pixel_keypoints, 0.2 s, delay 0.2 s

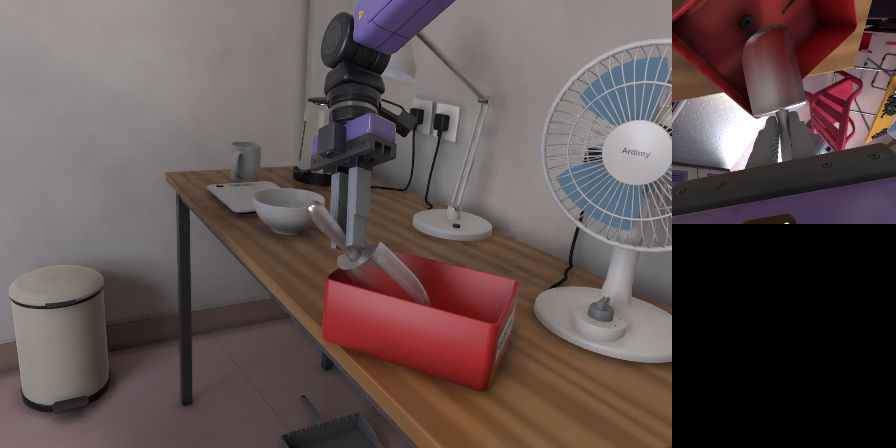R 15 19 673, -5 97 -24, 65 -16 -74, 16. Camera 370, 7 -95 -31

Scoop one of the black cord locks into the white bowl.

R518392516510529508520526526
